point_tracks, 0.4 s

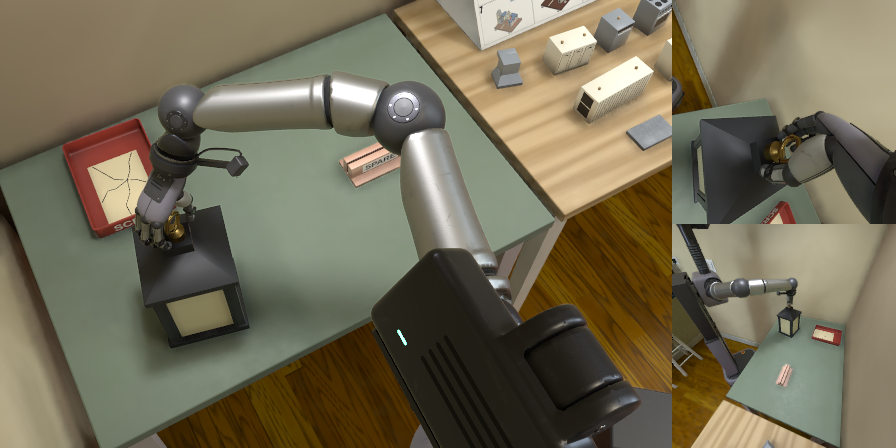R -235 7 1096, 8 44 89, -63 72 -30, 40, tips 13 13 105, 18 66 106, 3 66 106, -11 66 103. Base. Camera 2002, -1 -51 -86
0: (151.5, 188.4, 0.989)
1: (189.6, 213.1, 1.105)
2: (161.4, 242.5, 1.087)
3: (0.013, 0.013, 0.105)
4: (0.018, 0.066, 0.106)
5: (0.003, 0.066, 0.106)
6: (-0.011, 0.066, 0.103)
base: (0.000, 0.000, 0.000)

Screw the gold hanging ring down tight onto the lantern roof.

0: (160.0, 188.9, 0.988)
1: (169.3, 210.3, 1.108)
2: (180.8, 245.1, 1.084)
6: (-0.010, 0.065, 0.102)
